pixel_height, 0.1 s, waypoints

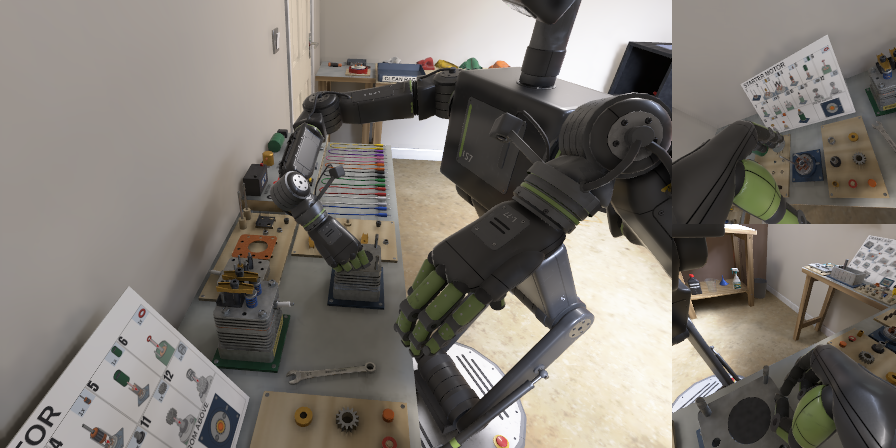R 64 551 657, 42 88 24, 54 -2 -84, 0, tips 18 35 107, 19 53 108, 7 45 63, -10 42 56, -22 42 51. L 133 313 291, 0 100 0, 94 0 34, 96, tips 15 12 123, 21 -106 124, 4 -106 125, -13 -107 122, -28 -104 102. Base. Camera 652, 1 56 83, 100 -2 0

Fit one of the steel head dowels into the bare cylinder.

R358262101495500509500t500505497i501496497m500499500r501499501l500500500 L452313339500500500500 B500500500
